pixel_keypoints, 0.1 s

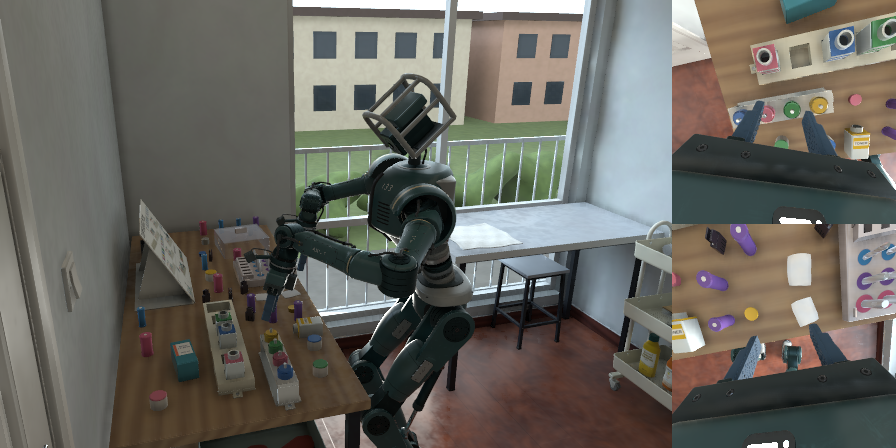R -128 128 1849, -23 93 30, -33 -36 88, 68. L -172 225 1426, -28 93 23, 10 -21 97, 54. Base. Camera 853, 1 -95 -32

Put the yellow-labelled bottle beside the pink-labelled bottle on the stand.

R473520475470580474463562475 L452554504446610504437624505 B500500500
